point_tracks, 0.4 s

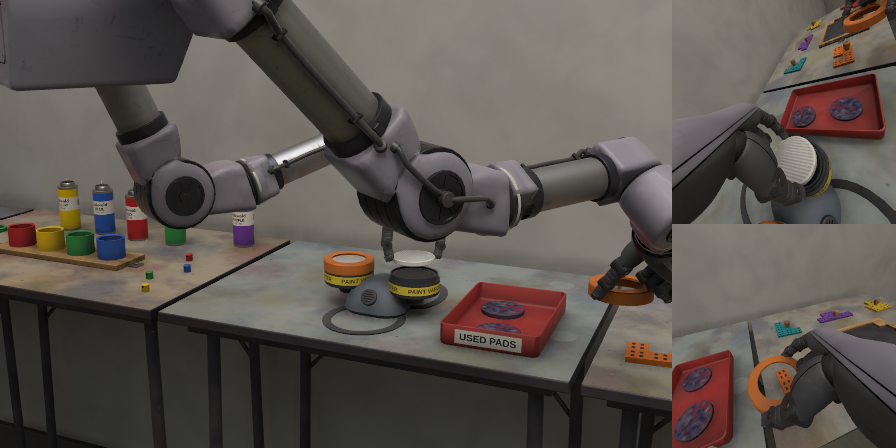R 392 87 1197, -35 63 69, 87 -6 49, 51, tips 15 4 125, 25 95 126, 5 45 63, -12 43 56, -28 40 51. L 126 45 1440, 1 98 19, -96 7 -27, 44, tips 15 -7 125, 24 -86 126, 5 -45 65, -12 -43 57, -28 -39 52. Base. Camera 499, -1 -97 -24
0: (677.6, 231.8, 1.114)
1: (604.1, 289.5, 1.180)
2: (641.3, 284.6, 1.215)
3: (0.015, 0.004, 0.125)
4: (0.025, 0.095, 0.126)
5: (0.005, 0.045, 0.063)
6: (-0.012, 0.043, 0.056)
7: (-0.028, 0.040, 0.051)
10: (411.9, 177.6, 1.417)
11: (393.3, 251.8, 1.431)
12: (430.0, 248.9, 1.448)
13: (0.015, -0.007, 0.125)
14: (0.024, -0.086, 0.126)
15: (0.005, -0.045, 0.065)
16: (-0.012, -0.043, 0.057)
17: (-0.028, -0.039, 0.052)
base: (0.000, 0.000, 0.000)

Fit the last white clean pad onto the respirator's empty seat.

0: (677.5, 231.8, 1.114)
1: (608.0, 289.0, 1.183)
2: (637.5, 285.1, 1.211)
3: (0.020, 0.047, 0.118)
4: (0.020, 0.040, 0.116)
6: (-0.012, 0.042, 0.056)
7: (-0.027, 0.040, 0.051)
10: (412.6, 185.5, 1.419)
11: (398.5, 259.1, 1.436)
12: (426.2, 256.9, 1.449)
13: (0.016, -0.015, 0.125)
14: (0.023, -0.079, 0.126)
16: (-0.012, -0.042, 0.057)
17: (-0.027, -0.039, 0.053)
